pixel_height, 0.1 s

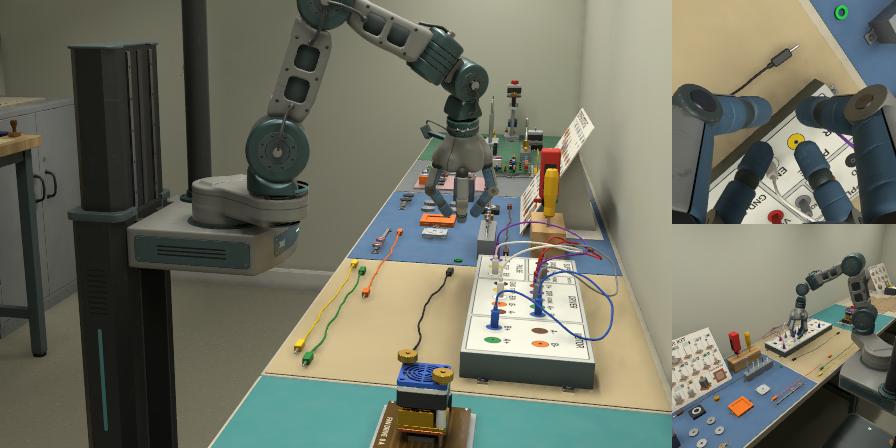R 245 375 1610, 6 97 23, 99 -3 -12, 32, tips 0 -26 157, 26 0 157, 0 25 157, -26 0 157. Base. Camera 525, 0 24 97, 100 -1 0

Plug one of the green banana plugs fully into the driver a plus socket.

R442206152508516504499t500500500i500500500m500501500r499500500 B500500500
